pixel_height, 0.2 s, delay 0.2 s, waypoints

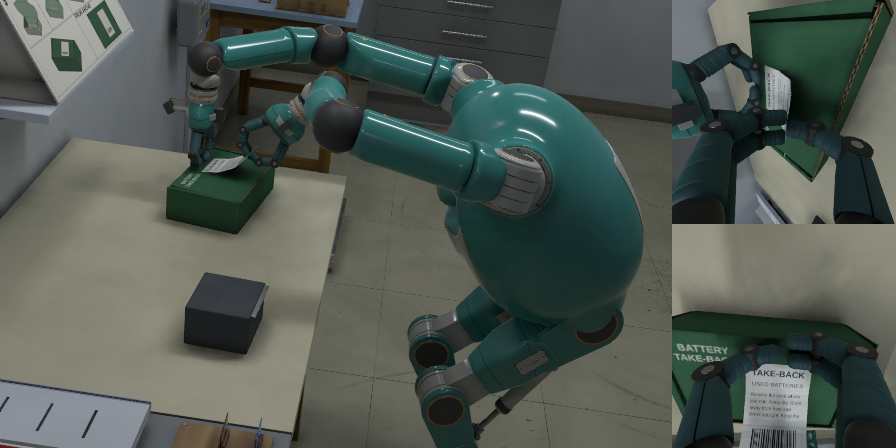R -199 900 1935, -1 100 0, 12 1 99, 4, tips 0 -11 129, 12 10 130, -12 10 130. L -98 856 1903, -69 72 4, 71 68 -18, 0, tips 0 8 129, 12 -4 130, -12 -4 130. Base. Camera 972, 5 46 88, 99 -11 0

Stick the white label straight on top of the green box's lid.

R198164068500500500501t500500500i500500501m500500500 L243145137505500518500t500487490i500511492m500512492 B500500500
